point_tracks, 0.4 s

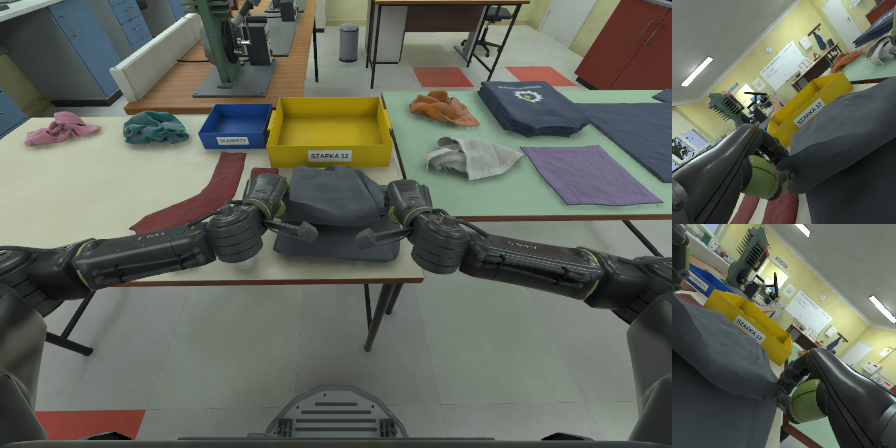R 122 -32 583, -2 20 98, -6 -98 20, 2, tips 17 42 122, 21 58 125, 4 59 125, -13 55 122, -28 56 110. L -120 -45 592, 0 20 98, -10 97 -20, 3, tips 16 -41 122, 21 -57 125, 4 -60 125, -12 -54 122, -28 -56 109. Base. Head 0 50. Camera 520, 0 -64 -77
0: (404.6, 191.5, 0.466)
1: (390.3, 213.2, 0.581)
2: (389.2, 203.8, 0.585)
3: (0.017, 0.042, 0.122)
4: (0.021, 0.058, 0.125)
5: (0.004, 0.059, 0.125)
6: (-0.013, 0.055, 0.122)
7: (-0.028, 0.056, 0.110)
10: (268.8, 184.9, 0.474)
11: (281.1, 208.0, 0.590)
12: (282.6, 198.4, 0.594)
13: (0.016, -0.041, 0.122)
14: (0.021, -0.057, 0.125)
15: (0.004, -0.060, 0.125)
16: (-0.012, -0.054, 0.122)
17: (-0.028, -0.056, 0.109)
base: (0.000, 0.000, 0.000)
head: (0.001, 0.873)

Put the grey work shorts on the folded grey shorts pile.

0: (404.0, 213.2, 0.458)
1: (389.7, 231.5, 0.573)
2: (388.7, 222.6, 0.577)
3: (0.017, 0.051, 0.118)
4: (0.020, 0.051, 0.122)
5: (0.005, 0.056, 0.124)
10: (266.4, 206.1, 0.466)
11: (279.4, 226.1, 0.580)
12: (280.7, 217.2, 0.585)
13: (0.017, -0.052, 0.118)
14: (0.020, -0.051, 0.122)
15: (0.004, -0.055, 0.123)
head: (-0.001, 0.873)
